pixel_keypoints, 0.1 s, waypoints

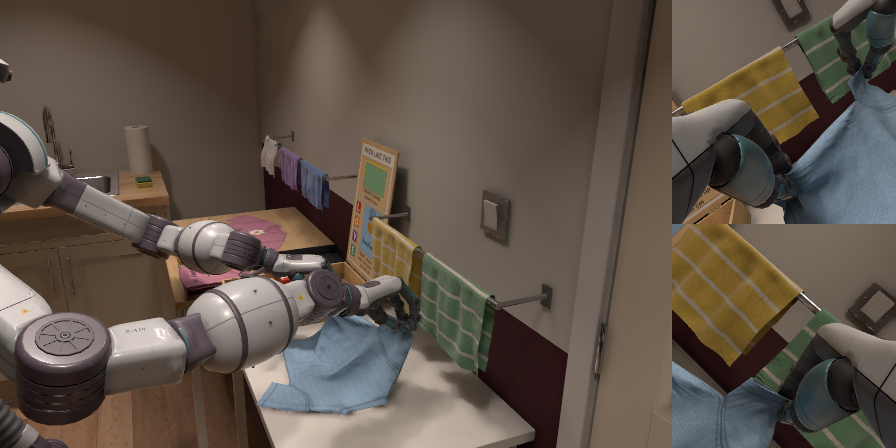R 144 214 1211, 53 72 44, 66 -68 33, 0, tips 16 51 153, 27 65 155, 6 67 155. L -16 194 1404, 51 81 28, -86 51 7, 0, tips 21 -49 154, 29 -67 156, 6 -63 154. Base. Camera 1543, -1 -95 -31

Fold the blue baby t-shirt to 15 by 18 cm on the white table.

R539590500563653499569643499t510531487i501478490m501488494 L468557501489617501496612501t504467486i500524490m501509495 B500500500
